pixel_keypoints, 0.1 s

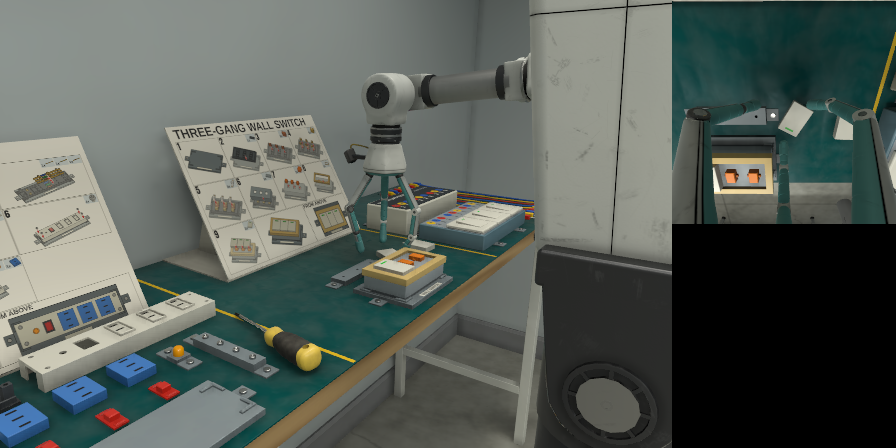R 92 41 1058, -1 96 27, 92 -10 39, 79, tips 0 -46 200, 40 23 200, -40 23 199. Base. Camera 359, 1 -96 -27

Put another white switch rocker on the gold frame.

R547455504522547503567538505t500500500i500500500m500500500 B500500500
